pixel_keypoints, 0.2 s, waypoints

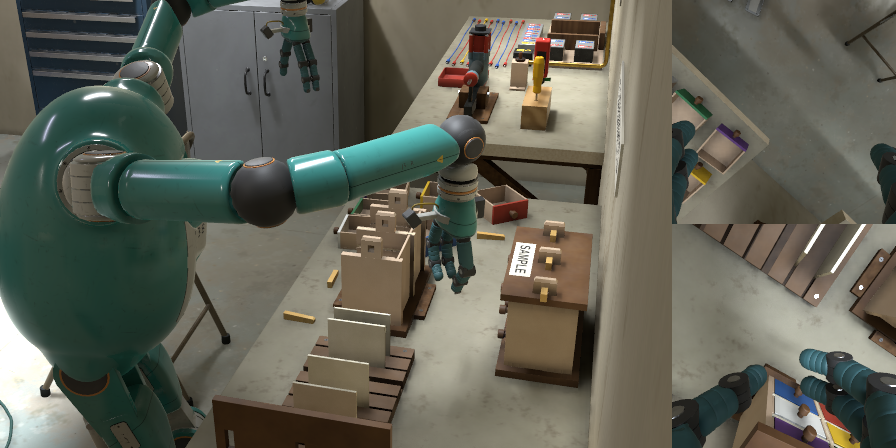R 181 83 1405, 0 88 48, -33 -45 83, 24, tips 0 -21 145, 12 20 146, -12 20 146. L -90 -339 2064, 3 90 44, -47 -37 80, 126, tips 0 75 145, 12 -74 147, -12 -74 147. Base. Camera 885, -2 -90 -44

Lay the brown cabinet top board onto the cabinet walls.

R629503459629620457621594463t500500500i500500500m500500500 L458203500 B500500500
